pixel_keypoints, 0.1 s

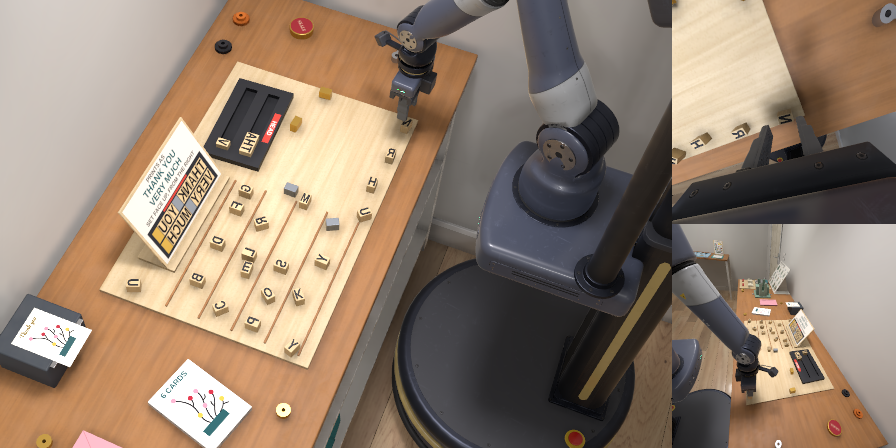R 146 -239 2003, -5 55 84, 45 -74 51, 36. Base. Camera 1617, 4 -55 -84

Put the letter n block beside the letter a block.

R576267502565340502576313502 B500500500
